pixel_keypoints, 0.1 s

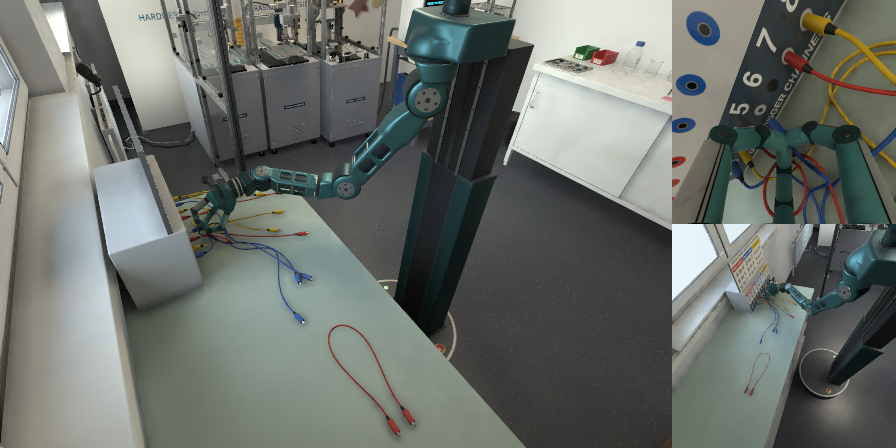R -416 11 1125, -62 76 17, 60 32 73, 1, tips 0 -5 134, 9 5 137, -9 5 137. Base. Camera 792, 2 -76 -64

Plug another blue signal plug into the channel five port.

R386461498363504503367505496t500508494i482490484m517490484 B500500500
